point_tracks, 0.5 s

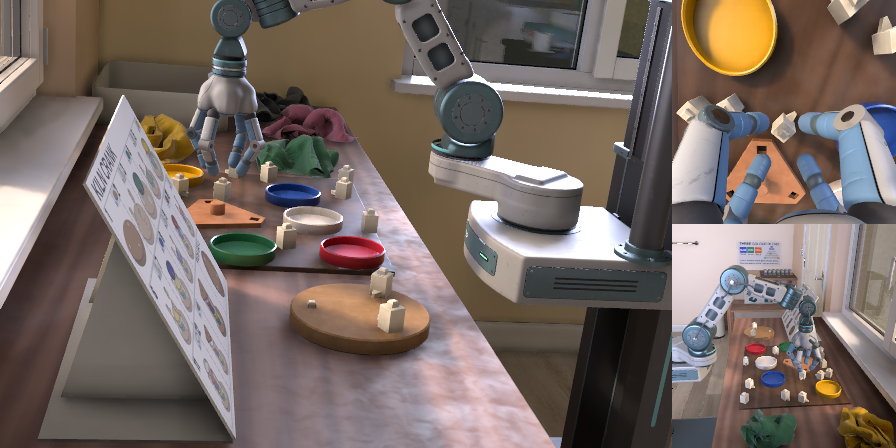R -202 -110 1687, -9 95 31, 91 20 -36, 51, tips 0 -35 158, 35 0 157, 0 35 158, -35 0 157. Camera 509, 9 -95 -31
0: (226.7, 96.0, 1.650)
1: (206.0, 158.4, 1.699)
2: (240.3, 165.5, 1.674)
3: (0.000, -0.035, 0.158)
4: (0.035, 0.000, 0.157)
5: (0.000, 0.035, 0.158)
6: (-0.035, 0.000, 0.157)

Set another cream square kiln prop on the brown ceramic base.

0: (226.5, 101.7, 1.652)
1: (208.0, 164.3, 1.700)
2: (237.6, 170.5, 1.678)
3: (0.000, -0.030, 0.158)
4: (0.030, 0.000, 0.157)
5: (0.000, 0.030, 0.157)
6: (-0.030, 0.000, 0.157)
